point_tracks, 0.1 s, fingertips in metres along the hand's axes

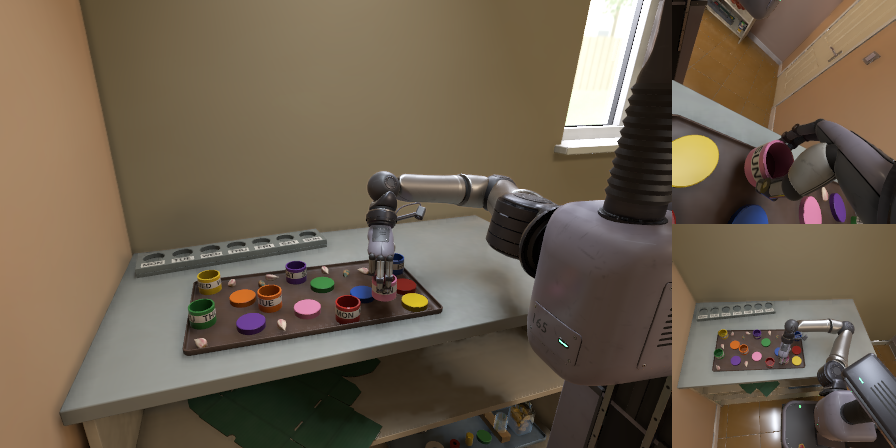R 100 120 776, 0 94 35, -16 35 -92, 46, tips 13 8 105, 20 66 105, 5 66 105, -8 34 53. Base. Camera 461, 0 -94 -35
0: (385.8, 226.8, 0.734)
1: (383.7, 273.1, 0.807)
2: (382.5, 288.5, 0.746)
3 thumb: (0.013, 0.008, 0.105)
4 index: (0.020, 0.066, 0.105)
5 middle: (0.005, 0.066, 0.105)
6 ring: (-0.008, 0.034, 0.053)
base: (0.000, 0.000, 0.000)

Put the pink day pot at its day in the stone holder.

0: (375.2, 208.5, 0.760)
1: (375.9, 256.6, 0.825)
2: (370.4, 266.6, 0.780)
3 thumb: (0.014, 0.019, 0.104)
4 index: (0.019, 0.059, 0.105)
5 middle: (0.005, 0.059, 0.104)
6 ring: (-0.008, 0.034, 0.051)
